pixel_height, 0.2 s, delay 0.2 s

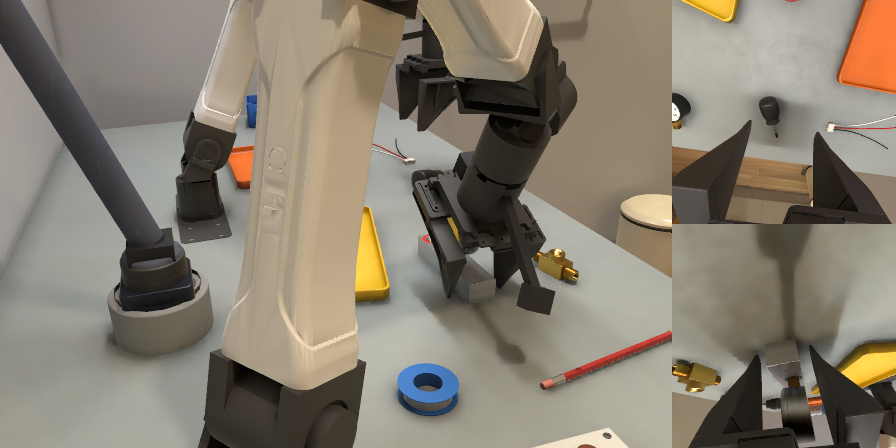R 139 336 581, -15 87 46, -96 -1 -29, 59. L 109 239 931, -1 100 -1, -25 1 97, 75. Camera 351, -2 41 91, 100 4 0

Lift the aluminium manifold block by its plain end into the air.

R475281015501500500478
